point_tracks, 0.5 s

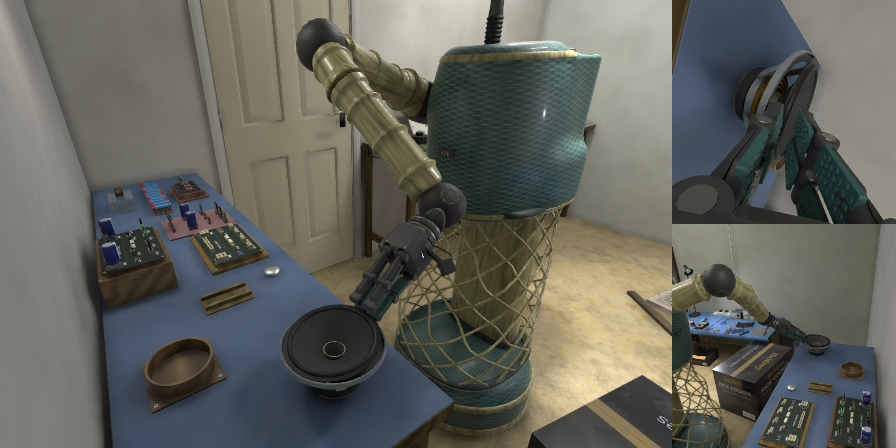R 56 128 582, -62 70 -35, -39 -66 -65, 14. Camera 463, -4 -91 -42
0: (408.5, 247.8, 0.624)
1: (372.0, 306.1, 0.593)
2: (365.2, 295.3, 0.571)

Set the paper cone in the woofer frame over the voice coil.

0: (413.9, 238.4, 0.625)
1: (377.7, 296.0, 0.595)
2: (371.2, 284.9, 0.573)
